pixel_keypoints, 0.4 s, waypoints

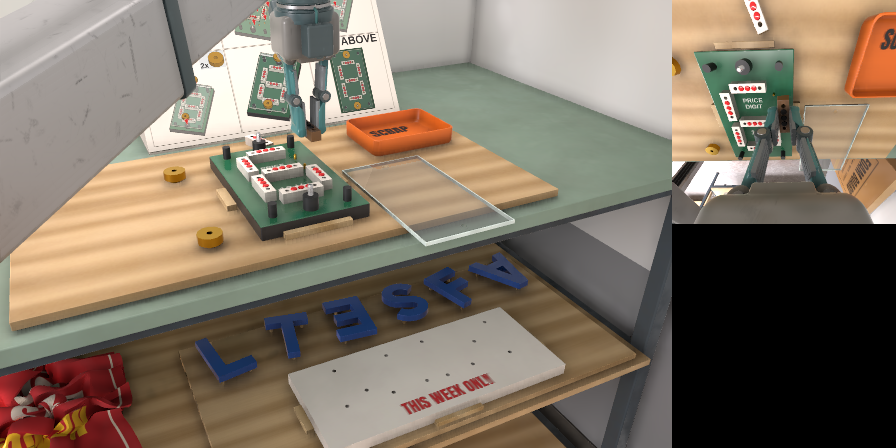R -35 -130 780, 1 87 49, 90 -22 37, 13. Base. Camera 347, -1 -88 -48

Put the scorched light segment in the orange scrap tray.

R563168624552302615567297615 B500500500
